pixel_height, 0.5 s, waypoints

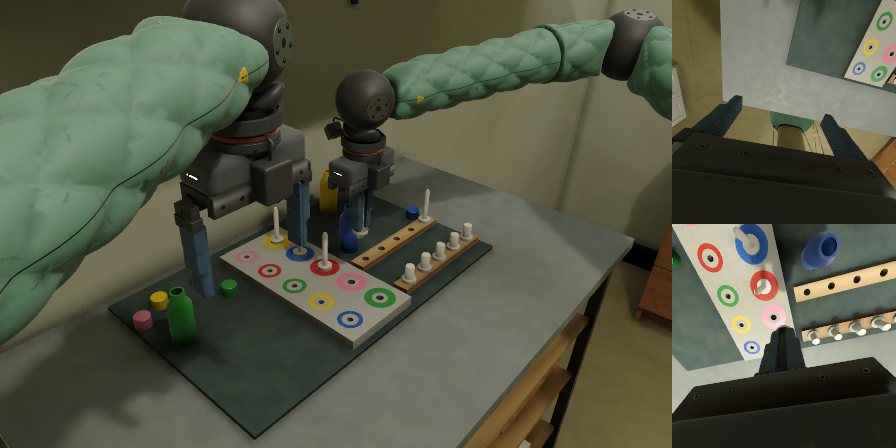R 46 472 798, 0 100 0, 68 0 73, 8. L -78 309 452, 0 100 0, 67 0 74, 110. Base. Camera 610, 1 51 86, 100 -1 0

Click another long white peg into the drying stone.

R351255080500500500492 L252255302500500500500 B500500501
